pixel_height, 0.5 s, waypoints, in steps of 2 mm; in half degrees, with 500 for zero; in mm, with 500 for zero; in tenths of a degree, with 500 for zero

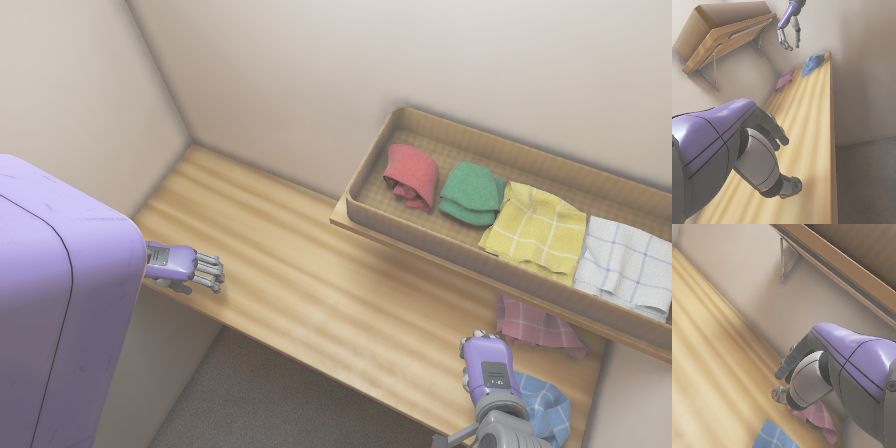R 167 800 194, 2 97 25, 7 -25 97, 11, tips 15 35 124, 21 60 125, 4 62 125, -12 60 122. L -296 860 355, 28 96 0, -96 28 0, 47, tips 15 -16 124, 21 -77 126, 4 -78 126, -13 -78 122. Base. Camera 1748, -4 87 49, 100 5 0

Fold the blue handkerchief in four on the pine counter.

R491378437486522502493t500506498i500495498m500496499r500498500 L200287444500500500499t500500500i500501500m500501500r500500500 B500500500
